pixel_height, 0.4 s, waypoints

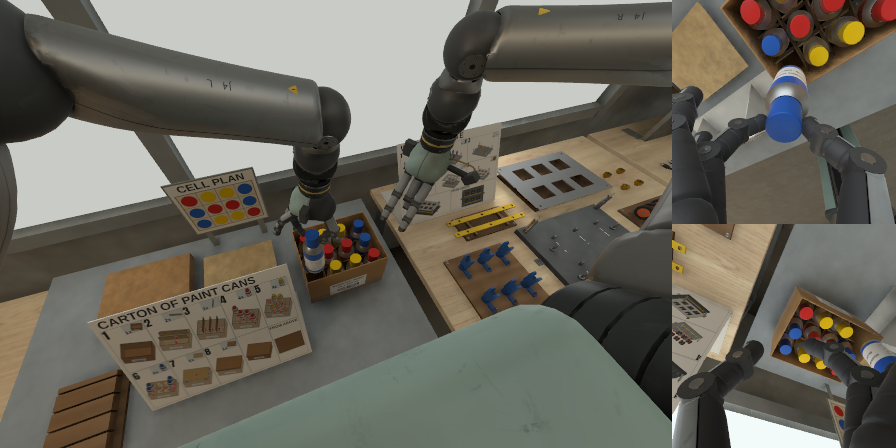R 184 429 404, 0 100 0, -65 0 -76, 37, tips 0 -28 145, 23 102 129, 0 26 147, -23 100 132. L -56 481 338, -10 99 -3, 93 9 -34, 28, tips 0 24 144, 23 -78 145, 0 -22 146, -23 -78 145. Base. Camera 804, 0 79 61, 100 0 0

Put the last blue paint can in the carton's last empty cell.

R414197375500500500499t500500500i500500500m500500500r500503497 L313236314500501500486t500488496i500500500m500517494r500499500 B500500500
